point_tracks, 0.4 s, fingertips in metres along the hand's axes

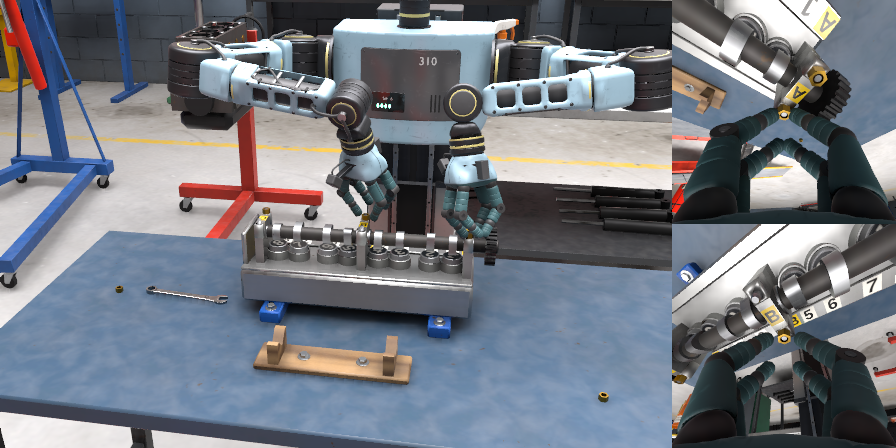R 66 -33 1350, 19 77 61, -78 -25 57, 20, tips 18 -18 131, 19 18 131, -19 18 131, -19 -18 131. L 242 12 1251, 12 98 14, 91 -17 37, 8, tips 19 12 131, 19 -12 131, -19 -6 128, -19 6 128. Base. Camera 1516, -1 -91 -41
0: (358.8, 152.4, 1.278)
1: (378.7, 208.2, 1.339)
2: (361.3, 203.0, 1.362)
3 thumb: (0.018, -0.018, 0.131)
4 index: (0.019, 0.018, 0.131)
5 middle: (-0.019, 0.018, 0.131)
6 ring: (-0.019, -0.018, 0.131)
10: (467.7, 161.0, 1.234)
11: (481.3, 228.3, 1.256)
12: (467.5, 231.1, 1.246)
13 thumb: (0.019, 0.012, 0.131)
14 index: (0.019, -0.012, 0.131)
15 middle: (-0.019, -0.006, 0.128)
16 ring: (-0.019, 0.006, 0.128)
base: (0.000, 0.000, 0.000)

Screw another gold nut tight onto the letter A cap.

0: (356.0, 151.6, 1.284)
1: (376.1, 209.3, 1.335)
2: (368.0, 204.3, 1.358)
3 thumb: (0.018, -0.012, 0.131)
4 index: (0.019, 0.013, 0.131)
5 middle: (-0.019, 0.013, 0.131)
6 ring: (-0.019, -0.013, 0.131)
10: (462.4, 161.9, 1.224)
11: (480.5, 222.6, 1.273)
12: (475.2, 230.8, 1.243)
13 thumb: (0.019, 0.017, 0.131)
14 index: (0.019, -0.018, 0.131)
15 middle: (-0.019, -0.011, 0.129)
16 ring: (-0.019, 0.011, 0.129)
